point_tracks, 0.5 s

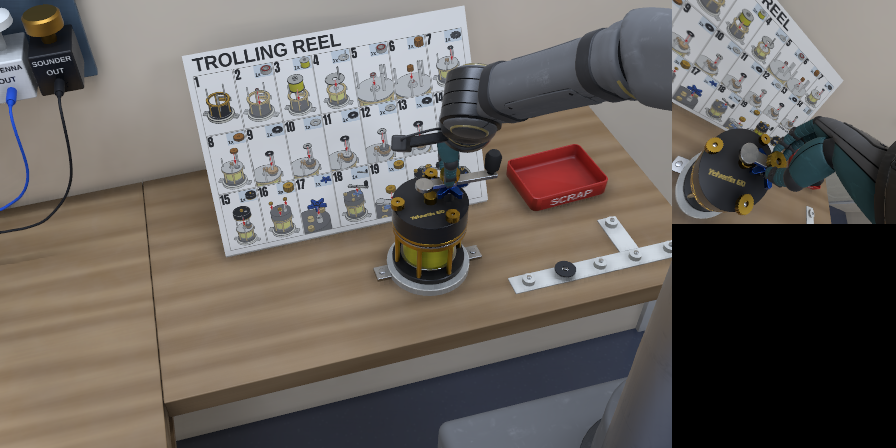R 150 -69 999, 6 71 70, 7 -70 71, 19, tips 14 23 104, 20 55 106, 5 55 105. Base. Camera 1658, -6 -71 -70
0: (453.3, 94.9, 0.915)
1: (449.5, 180.3, 0.985)
2: (448.4, 161.0, 1.013)
3: (0.014, 0.023, 0.104)
4: (0.020, 0.055, 0.106)
5: (0.005, 0.055, 0.105)
base: (0.000, 0.000, 0.000)

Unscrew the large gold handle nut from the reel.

0: (454.4, 94.2, 0.914)
1: (457.5, 172.6, 0.994)
2: (441.3, 166.4, 1.004)
3: (0.014, 0.037, 0.100)
4: (0.019, 0.047, 0.103)
5: (0.005, 0.049, 0.103)
